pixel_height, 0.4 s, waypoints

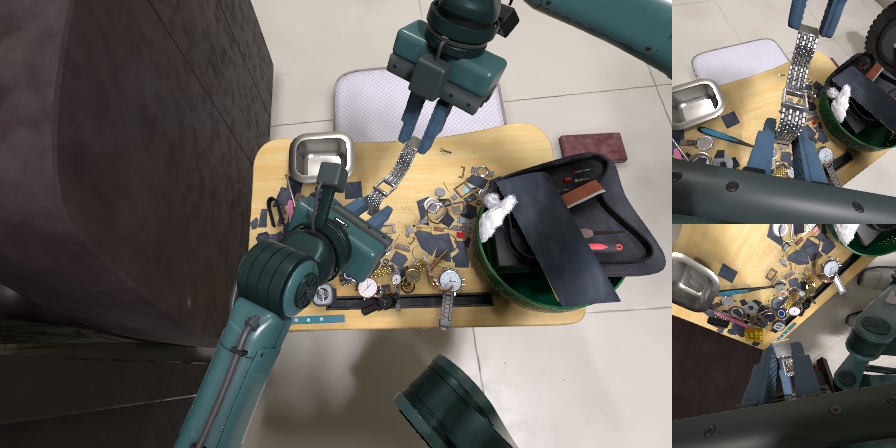R 55 445 274, -26 91 -34, 79 0 -61, 18. L 0 508 204, 45 67 59, 79 0 -61, 19. Camera 729, -10 94 34, 99 10 0

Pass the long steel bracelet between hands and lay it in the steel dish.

R413159226500500500516 L373208221500499500481
